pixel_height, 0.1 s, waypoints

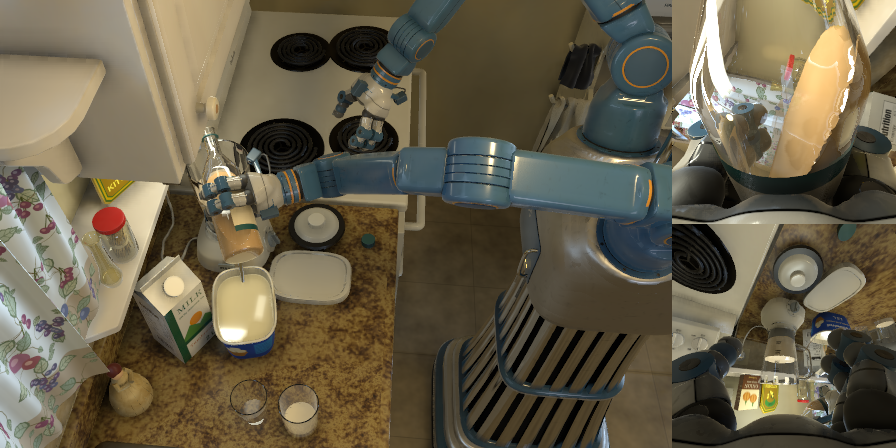R 23 920 968, -53 82 -23, 40 0 -92, 79, tips 0 -52 116, 15 50 117, -15 50 117. L -215 844 689, -94 0 -33, -10 95 29, 38, tips 0 35 115, 15 -25 117, -15 -25 117. Camera 1190, -1 79 61, 100 1 0

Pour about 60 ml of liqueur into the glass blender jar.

R351124271500500500501t500500500i500500500m500500500 L215205344493500497486t500490497i501514493m501515493
